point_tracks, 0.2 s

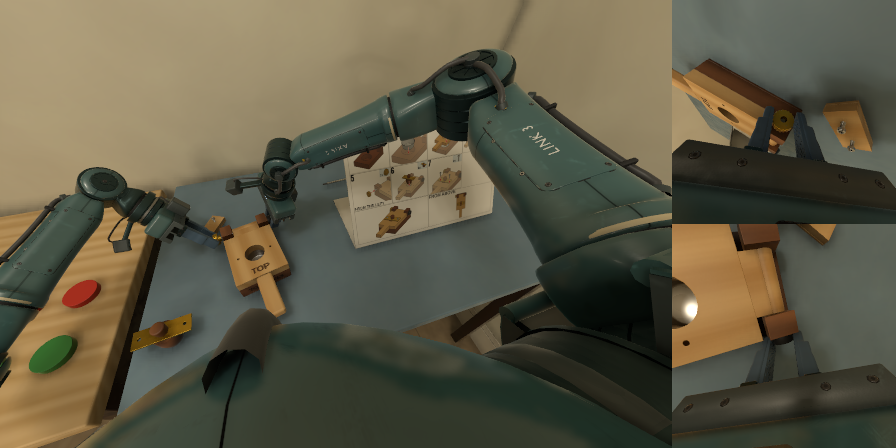R -165 -15 579, -32 49 81, -46 -83 31, 25. L -295 37 533, 63 49 60, -47 -38 80, 27. Base. Head -18 48. Camera 465, 0 -67 -74
0: (276.0, 188.9, 0.481)
1: (274.5, 224.3, 0.572)
2: (268.1, 210.2, 0.586)
10: (154.8, 212.5, 0.461)
11: (210.8, 234.5, 0.552)
12: (211.2, 243.0, 0.514)
base: (0.000, 0.000, 0.000)
head: (-0.314, 0.839)

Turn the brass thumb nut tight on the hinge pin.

0: (272.7, 181.6, 0.492)
1: (273.8, 222.0, 0.573)
2: (269.2, 212.2, 0.589)
10: (154.0, 224.3, 0.433)
11: (209.4, 233.0, 0.544)
12: (213.0, 245.6, 0.523)
head: (-0.312, 0.838)
